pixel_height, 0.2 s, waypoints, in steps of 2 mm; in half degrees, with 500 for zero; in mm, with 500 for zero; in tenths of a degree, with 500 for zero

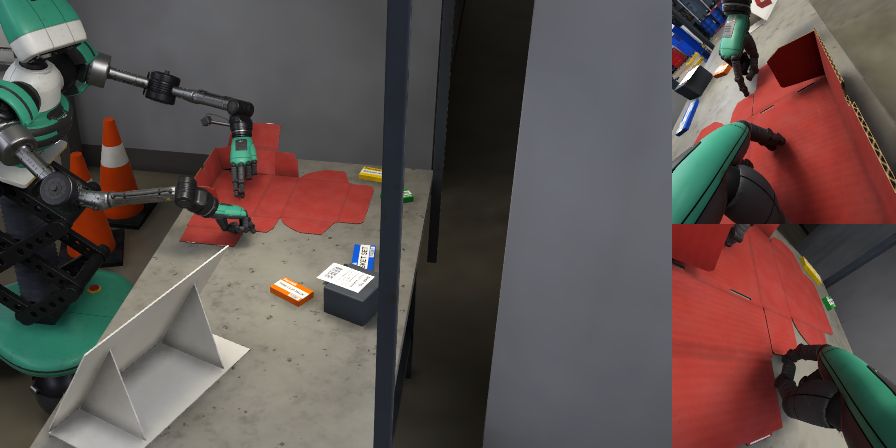R -259 1285 2026, 23 97 -11, 75 -10 65, 0, tips 32 78 95, 29 108 122, 5 40 64, -10 38 59, -22 38 54. L -281 1276 2323, 2 100 -3, -8 4 100, 96, tips 15 13 122, 23 -104 125, 6 -106 125, -10 -40 66, -21 -39 60. Base. Camera 2071, 0 52 85, 100 0 0

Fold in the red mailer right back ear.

R239241390503500500500t500500500i500500500m500500501r500500500l500500500 L239189387504500502493t500495502i501498500m500503502r500500500l501500500 B500500500
